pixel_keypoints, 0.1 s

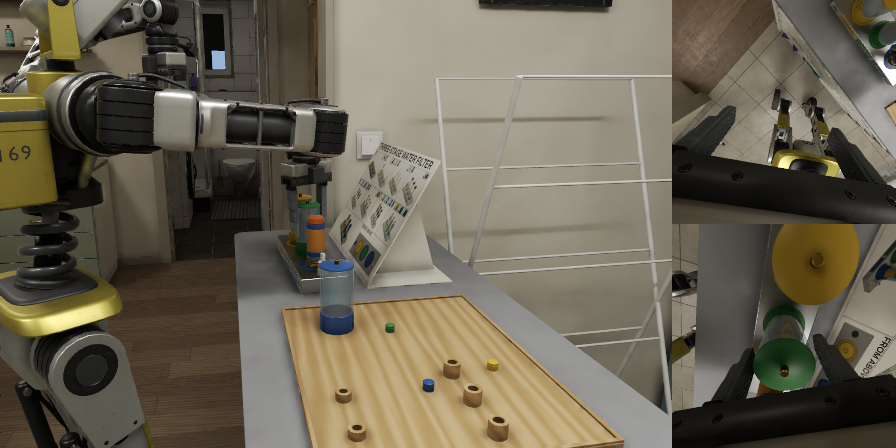R -65 -23 1228, 0 97 25, 75 -17 64, 68. L -379 -259 1210, 0 97 25, 71 18 -68, 110. Base. Camera 414, 0 -97 -25

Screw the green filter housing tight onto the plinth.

R470406500460488501480479499 L328245500
